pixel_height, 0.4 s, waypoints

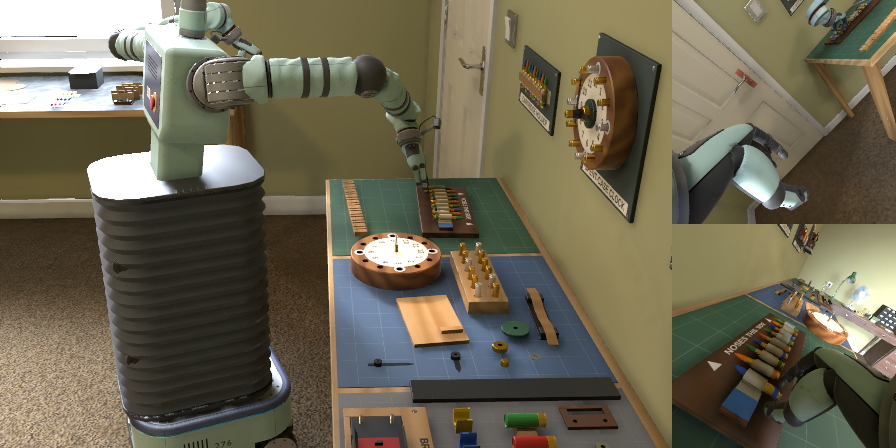R 226 717 1759, 31 95 -3, -13 0 -99, 13, tips 13 21 105, 13 58 105, 6 37 61. L -262 551 2265, 0 100 1, -100 0 -3, 26, tips 13 -12 104, 13 -66 105, 5 -36 62. Base. Camera 753, 0 42 91, 100 1 0

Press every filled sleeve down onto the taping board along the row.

R418185036500500500501t500500500i500500500m500500501 L251074203500500500499t501500500i500500500m500500500 B500500500
